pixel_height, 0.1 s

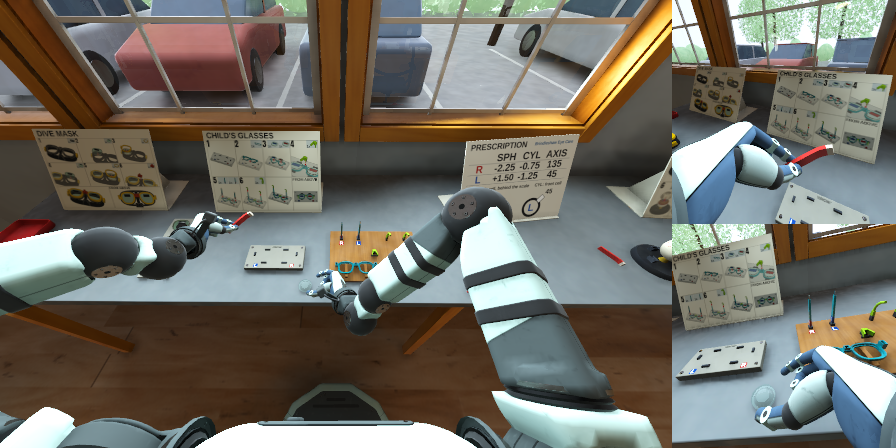R -59 593 292, -79 57 20, 36 17 92, 34, tips 13 7 105, 13 71 105, 5 37 62, -8 34 55. L -262 428 367, 51 68 52, 71 0 -70, 0, tips 14 -31 105, 15 -45 106, 5 -37 54, -8 -36 48. Base. Head 0 49. Camera 648, 0 75 66, 100 0 0

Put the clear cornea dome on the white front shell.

R311285050505510497499t500500500i500500500m500499500r499500500 L231225220500500500501t501493498i501508497m500500500r500500500
